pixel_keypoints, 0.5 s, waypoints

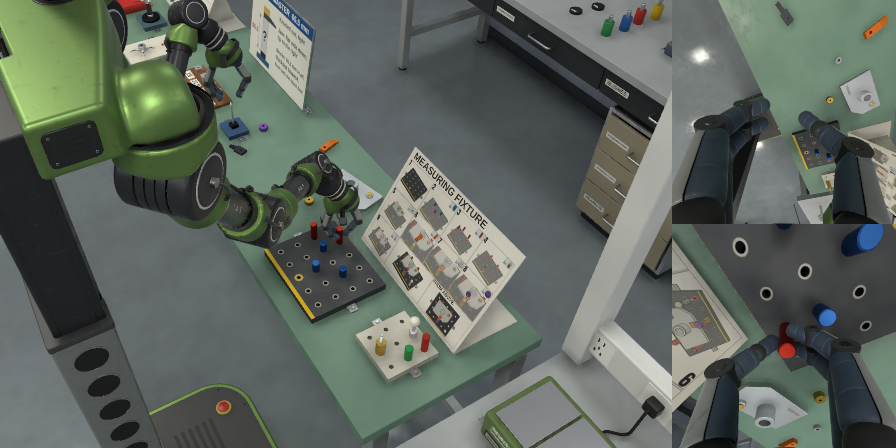R 12 21 1786, -1 69 72, -99 9 -11, 9, tips 0 -14 144, 12 11 146, -12 14 146. L -276 -339 1760, 0 69 72, 100 -6 6, 32, tips 0 25 146, 12 -24 147, -12 -24 146. Base. Camera 1367, 0 -69 -72

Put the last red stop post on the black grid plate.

R504461500511509500496511500t500495501i500506500m500505500 L387243500405302500382304500t500500500i500500500m500500500 B500500500
